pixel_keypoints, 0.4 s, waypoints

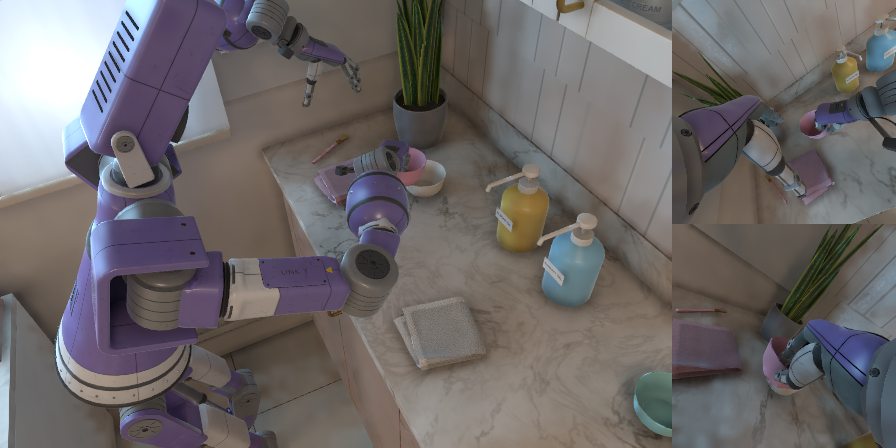R 134 -123 1325, 20 43 88, 28 -88 37, 0, tips 16 38 124, 21 55 125, 4 50 125, -12 52 121. L -9 -282 1210, 10 71 70, -92 33 -21, 96, tips 15 12 123, 21 -106 124, 4 -106 125, -13 -107 122. Camera 983, -9 -71 -70

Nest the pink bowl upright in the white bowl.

R565373522570419520572410520t499515494i499491497m500495497r500498499 L489228500
